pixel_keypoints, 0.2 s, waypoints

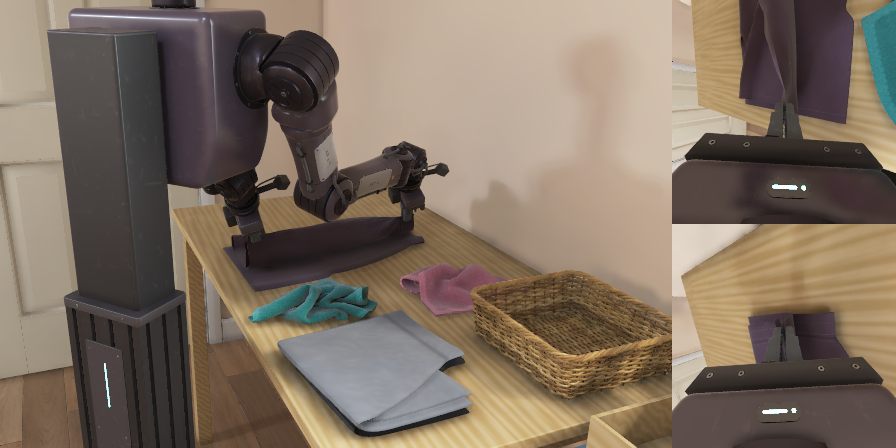R 179 -25 1779, 5 61 79, 32 74 -59, 5. L -177 24 1514, 8 53 84, 31 79 -53, 2. Base. Camera 623, 1 -95 -33

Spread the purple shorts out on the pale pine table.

R571445499568486498571493501 L411481500421531501419523499 B500500500
